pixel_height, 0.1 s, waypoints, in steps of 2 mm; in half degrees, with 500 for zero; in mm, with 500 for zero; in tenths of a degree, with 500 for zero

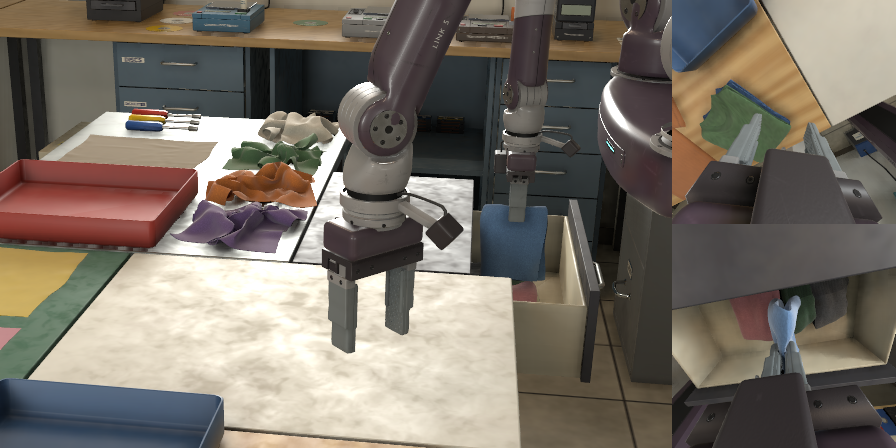R 339 642 1820, 0 100 -1, 12 1 99, 10. L 44 482 999, 0 100 0, 79 0 62, 62. Base. Camera 1456, 1 34 94, 100 -2 0

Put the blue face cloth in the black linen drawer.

R514218401500500500498 L370328487500501500500 B500501500
